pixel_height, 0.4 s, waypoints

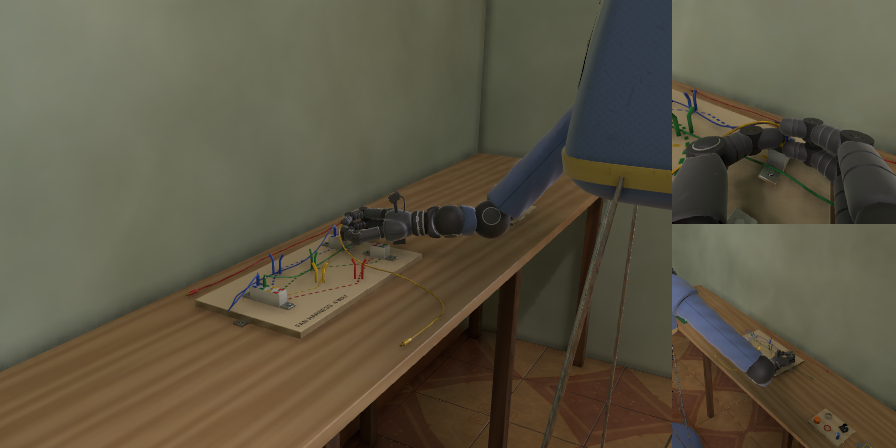R 13 538 1632, -96 14 23, 21 -11 97, 0, tips 0 -13 160, 15 4 158, -15 9 161. Base. Camera 604, 0 31 95, 100 0 0

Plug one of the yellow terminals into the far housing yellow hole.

R349224076500500500515t500493499i500515502m500509499 B500500500
